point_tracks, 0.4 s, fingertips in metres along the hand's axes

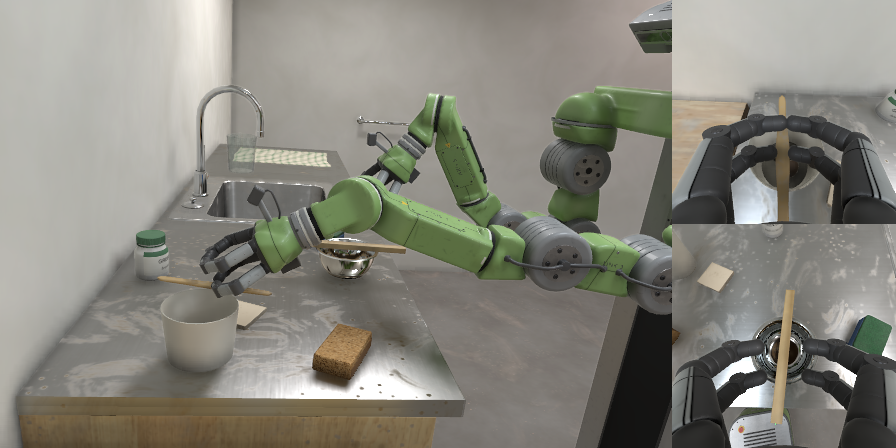R 57 -41 1104, -63 76 17, -13 -31 94, 37, tips 18 -27 131, 18 26 131, -18 26 130, -18 -27 130. L -194 76 756, -91 42 2, -12 -30 95, 0, tips 18 9 130, 18 -4 130, -18 -15 130, -18 13 130. Camera 454, 8 -95 -30
0: (397.1, 161.7, 1.084)
1: (363.5, 208.0, 1.077)
2: (358.9, 200.7, 1.131)
3 thumb: (0.018, -0.027, 0.131)
4 index: (0.018, 0.026, 0.131)
5 middle: (-0.018, 0.026, 0.130)
6 ring: (-0.018, -0.027, 0.130)
10: (277.6, 240.0, 0.753)
11: (205.8, 271.0, 0.765)
12: (204.1, 276.3, 0.746)
13 thumb: (0.018, 0.009, 0.130)
14 index: (0.018, -0.004, 0.130)
15 middle: (-0.018, -0.015, 0.130)
16 ring: (-0.018, 0.013, 0.130)

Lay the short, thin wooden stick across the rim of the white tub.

0: (397.3, 161.5, 1.084)
1: (363.7, 207.8, 1.077)
2: (359.1, 200.6, 1.131)
3 thumb: (0.018, -0.026, 0.130)
4 index: (0.018, 0.027, 0.131)
5 middle: (-0.018, 0.027, 0.130)
10: (260.9, 240.7, 0.748)
11: (190.0, 269.3, 0.767)
12: (186.9, 274.6, 0.748)
13 thumb: (0.018, 0.007, 0.130)
14 index: (0.018, -0.002, 0.129)
15 middle: (-0.018, -0.013, 0.129)
16 ring: (-0.018, 0.011, 0.129)
